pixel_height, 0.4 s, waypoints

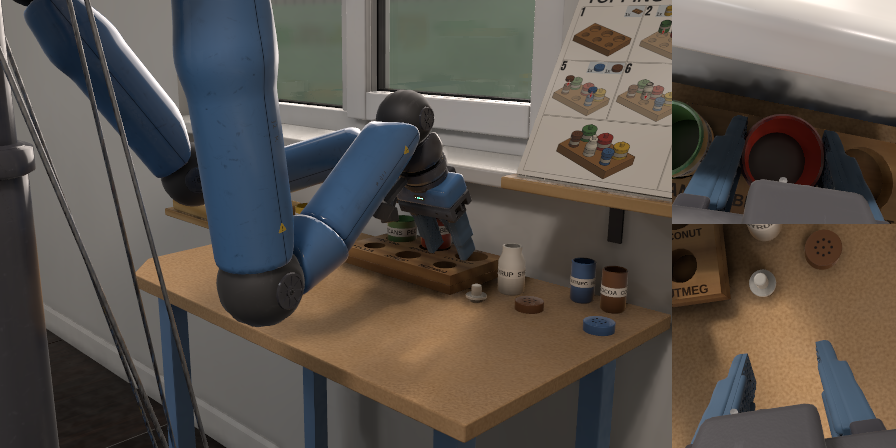R 164 328 1137, 33 88 33, 70 0 -71, 48. L 183 364 1421, 49 74 46, 69 -1 -72, 55. Base. Camera 447, 0 25 97, 100 1 0

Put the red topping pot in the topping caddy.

R449244120 L437225074500500500494 B500500500
